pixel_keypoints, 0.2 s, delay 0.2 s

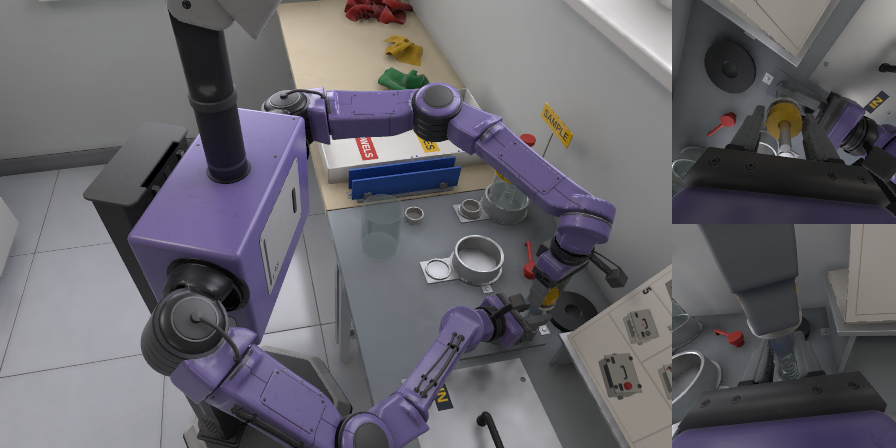R 420 184 1019, 88 -8 47, 39 68 -62, 31. L 416 134 963, 0 68 74, -84 40 -36, 54. Base. Camera 962, 0 -67 -74

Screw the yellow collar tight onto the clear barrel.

R657644500691617498705642502 L729542500708620491707579509 B500500500
